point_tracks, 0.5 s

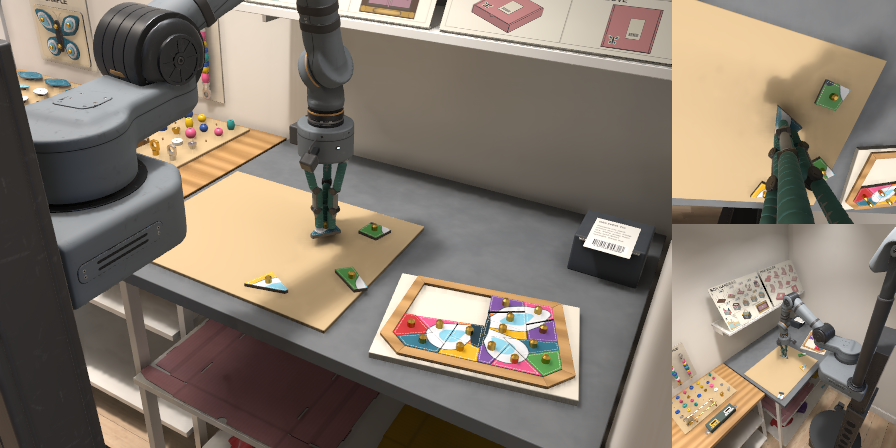R -20 -8 1236, -1 86 50, 91 -20 37, 11. Base. Camera 666, 1 -86 -50
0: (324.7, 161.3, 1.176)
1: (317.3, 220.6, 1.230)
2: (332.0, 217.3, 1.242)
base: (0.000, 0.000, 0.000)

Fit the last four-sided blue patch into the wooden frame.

0: (346.0, 152.8, 1.120)
1: (339.0, 213.4, 1.181)
2: (350.0, 213.9, 1.180)
